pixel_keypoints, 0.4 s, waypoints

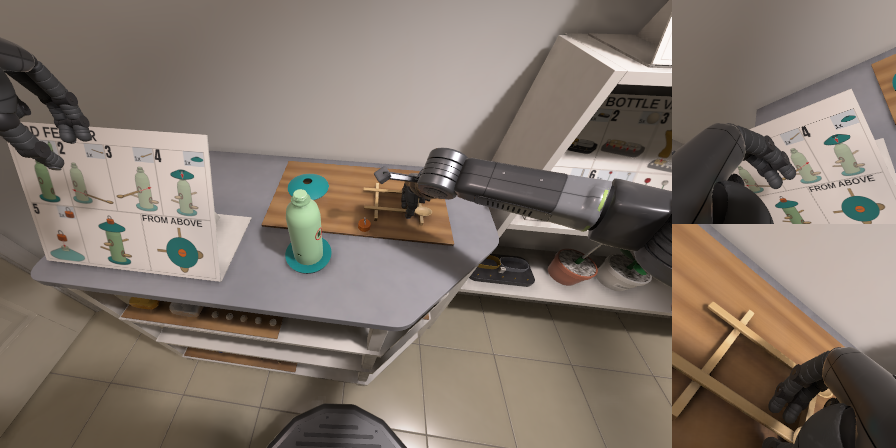R 186 -38 664, 1 66 75, 13 -75 65, 19, tips 15 30 124, 24 64 125, 6 64 125, -10 40 66, -21 39 59. L -317 -93 298, 0 66 75, 23 73 -64, 40, tips 15 -19 124, 24 -75 126, 7 -74 125, -10 -40 66, -21 -39 59. Base. Camera 506, 0 -66 -75

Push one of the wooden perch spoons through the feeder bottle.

R581420501571484505570471497t500505500i500495500m500495500r501500500l500500500 L123181500215399505236360496t500501500i500501500m500500500r500500500l500499499
